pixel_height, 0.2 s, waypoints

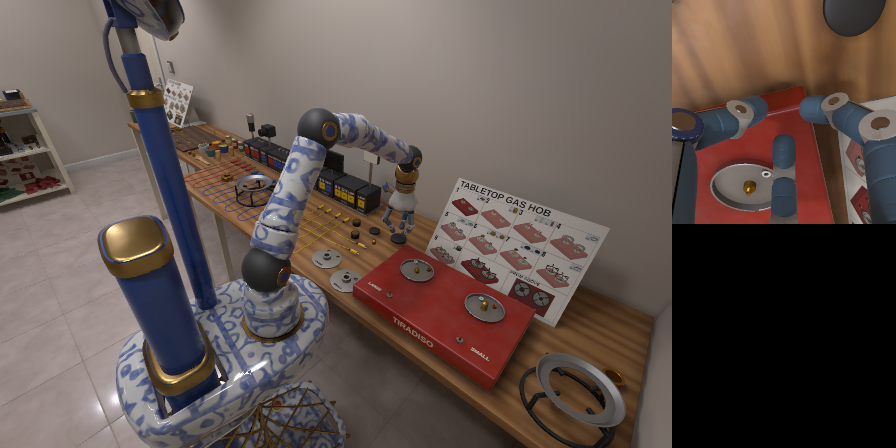R 220 612 888, 1 100 0, 100 -1 2, 26, tips 0 -21 146, 18 11 146, -18 10 147. Base. Camera 731, 1 56 83, 100 -1 0

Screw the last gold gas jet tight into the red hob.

R399228119500500500499i500499500m500500500 B506529500
